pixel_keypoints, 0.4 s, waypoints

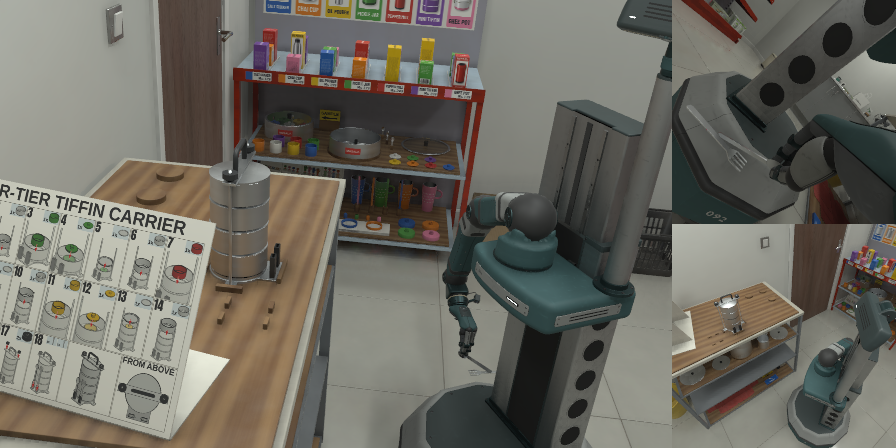R 394 392 2179, -13 99 12, 23 14 -96, 0, tips 15 37 124, 21 52 125, 4 51 125. Base. Camera 1620, 6 -89 -45

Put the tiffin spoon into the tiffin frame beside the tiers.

R631626507624681507626684507t501511496i499492497m500496498 B500500500
